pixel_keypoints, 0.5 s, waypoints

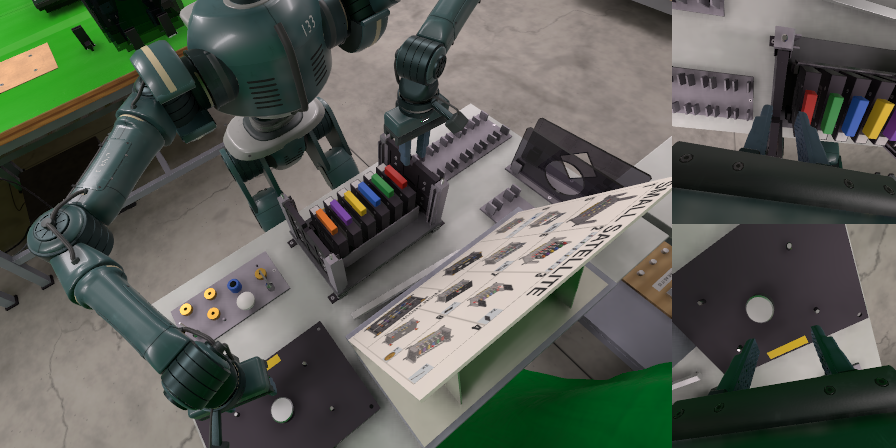R -143 289 610, 11 53 84, -93 34 -9, 62. L 157 -141 739, 12 54 83, -87 46 -18, 28. Base. Camera 763, -11 -53 -84

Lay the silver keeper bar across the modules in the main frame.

R388739500 L570381472561454476586455447
